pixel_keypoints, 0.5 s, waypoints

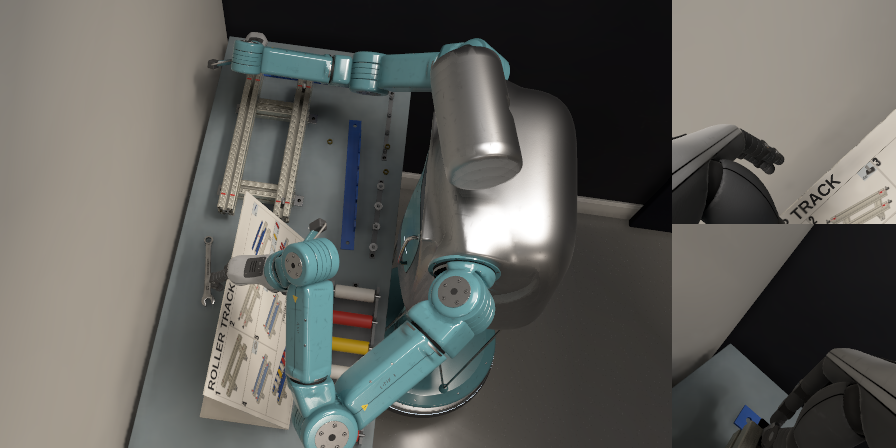R -202 -404 1820, -3 34 94, 16 -93 34, 0, tips 15 37 124, 16 56 126, 7 44 66. L -149 110 1290, -4 42 91, 99 14 -2, 96, tips 15 12 123, 21 -106 124, 4 -106 125. Base. Camera 2365, 4 -42 -91

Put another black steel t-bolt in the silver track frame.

R416220499419267500420257500t500505499i500494498m500500500 L412553500 B500500500
